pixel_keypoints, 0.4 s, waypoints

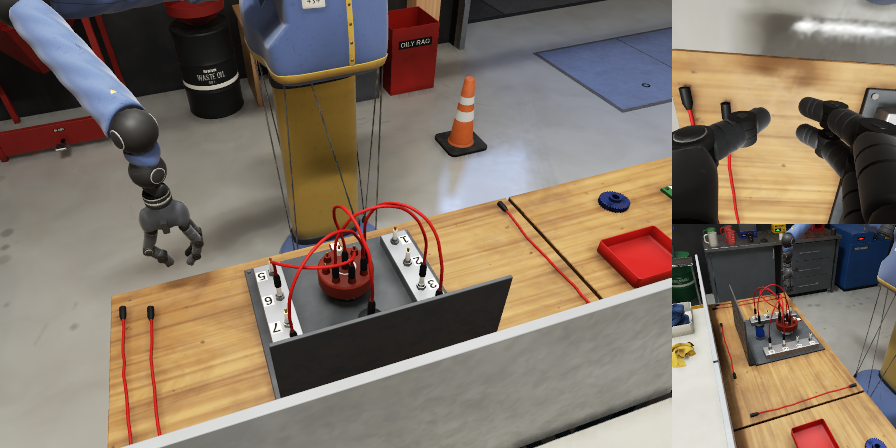R -388 81 1235, 4 74 67, 95 -23 20, 27, tips 0 -25 177, 15 24 178, -15 24 178. Base. Camera 1003, -4 -74 -67

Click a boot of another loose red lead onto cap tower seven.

R330493500333550499355542500t500500500i500500499m500499500 B501485500
